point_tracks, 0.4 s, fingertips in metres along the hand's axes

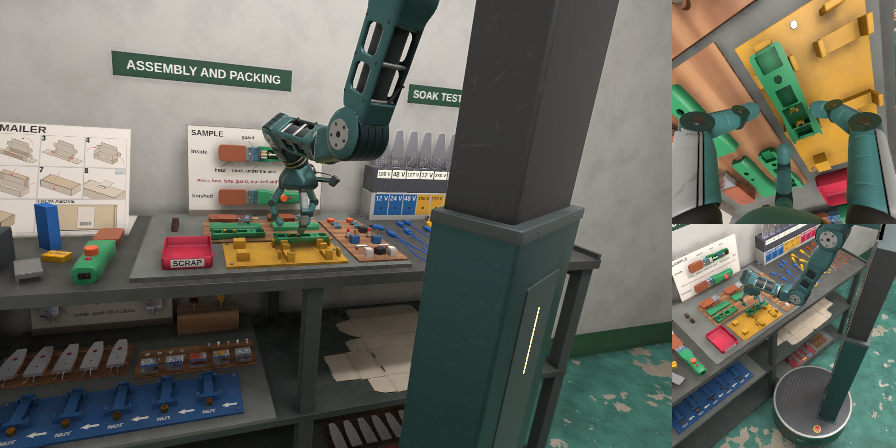R -103 -2 1034, -8 96 27, -61 17 -78, 65, tips 0 -41 150, 37 21 152, -34 20 150. Base. Camera 357, 8 -96 -27
0: (297.5, 176.1, 1.001)
1: (305.9, 219.7, 1.067)
2: (283.1, 225.2, 1.001)
3 thumb: (0.000, -0.041, 0.150)
4 index: (0.037, 0.021, 0.152)
5 middle: (-0.034, 0.020, 0.150)
base: (0.000, 0.000, 0.000)

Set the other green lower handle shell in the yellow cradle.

0: (268.6, 167.2, 1.000)
1: (272.4, 209.9, 1.076)
2: (260.9, 218.1, 0.989)
3 thumb: (0.000, -0.043, 0.151)
5 middle: (-0.038, 0.022, 0.152)
